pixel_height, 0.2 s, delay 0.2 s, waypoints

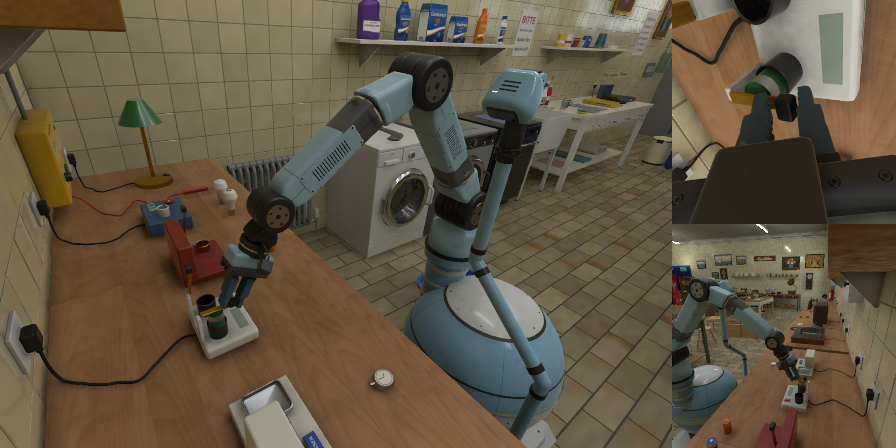R -208 523 570, -38 88 -27, 72 47 51, 25. Camera 634, 2 49 87, 100 -4 0

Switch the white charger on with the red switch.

R231283128501500499475
